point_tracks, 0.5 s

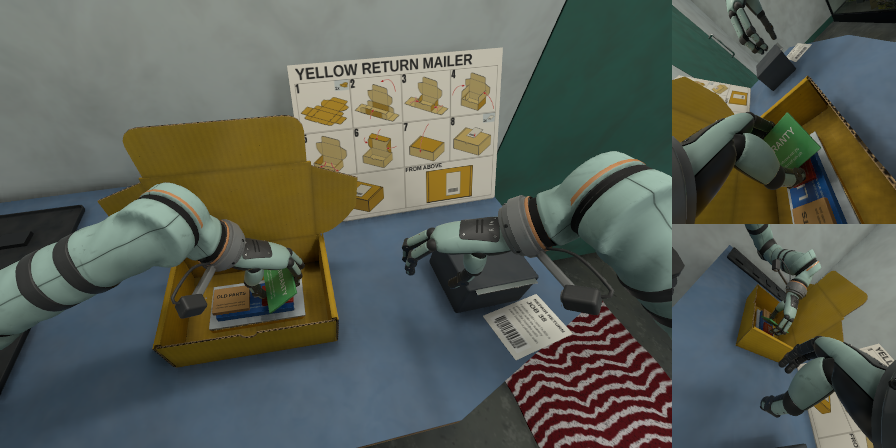R 131 68 419, -13 63 76, -93 -35 13, 45, tips 12 11 104, 17 68 106, 4 68 105. L -92 99 488, 0 67 74, -91 30 -27, 32, tips 13 -16 104, 18 -61 105, 3 -60 105. Base. Head 0 35. Camera 1285, 0 -67 -74
0: (474.8, 215.1, 0.327)
1: (456.0, 282.4, 0.415)
2: (409.1, 264.5, 0.423)
3: (0.012, 0.011, 0.104)
4: (0.017, 0.068, 0.106)
5: (0.004, 0.068, 0.105)
10: (263.5, 237.3, 0.399)
11: (260.0, 292.1, 0.481)
12: (292.4, 280.2, 0.495)
13: (0.013, -0.016, 0.104)
14: (0.018, -0.061, 0.105)
15: (0.003, -0.060, 0.105)
base: (0.000, 0.000, 0.000)
head: (0.002, 0.612)

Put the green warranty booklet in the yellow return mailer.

0: (475.0, 214.8, 0.327)
1: (455.9, 282.1, 0.415)
2: (409.4, 264.3, 0.423)
3: (0.012, 0.011, 0.105)
4: (0.017, 0.069, 0.105)
10: (264.8, 242.1, 0.405)
11: (261.7, 295.0, 0.488)
12: (292.8, 283.4, 0.501)
13: (0.014, -0.017, 0.104)
14: (0.018, -0.060, 0.105)
15: (0.003, -0.061, 0.105)
